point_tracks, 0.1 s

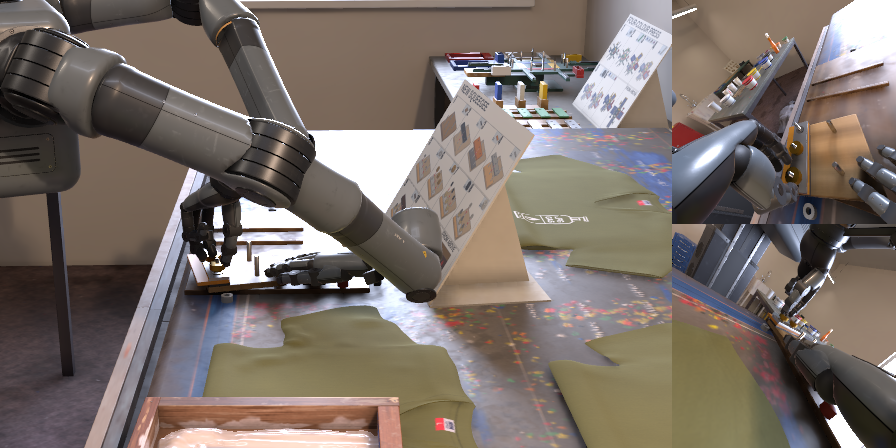R -26 136 1746, -26 84 48, -79 -47 40, 28, tips 58 103 74, 33 143 96, 6 152 103, -22 144 97. L -185 45 1733, 0 95 31, 71 22 -66, 25, tips 17 -26 123, 25 -67 124, 6 -67 125, -13 -40 66. Base. Camera 657, 0 -95 -32
0: (338.8, 246.1, 1.689)
1: (330.6, 317.8, 1.736)
2: (306.7, 302.4, 1.755)
3: (0.058, 0.103, 0.074)
4: (0.033, 0.143, 0.096)
5: (0.006, 0.152, 0.103)
6: (-0.022, 0.144, 0.097)
10: (212.8, 177.6, 1.695)
11: (224.9, 255.7, 1.718)
12: (206.1, 248.7, 1.748)
13: (0.017, -0.026, 0.123)
14: (0.025, -0.067, 0.124)
15: (0.006, -0.067, 0.125)
16: (-0.013, -0.040, 0.066)
base: (0.000, 0.000, 0.000)

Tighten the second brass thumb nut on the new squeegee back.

0: (338.4, 246.5, 1.690)
1: (330.6, 318.2, 1.736)
2: (307.1, 303.3, 1.756)
3: (0.059, 0.103, 0.074)
5: (0.005, 0.153, 0.100)
10: (213.3, 178.0, 1.697)
11: (229.4, 254.0, 1.728)
12: (202.5, 251.2, 1.741)
13: (0.016, -0.026, 0.123)
16: (-0.013, -0.041, 0.066)
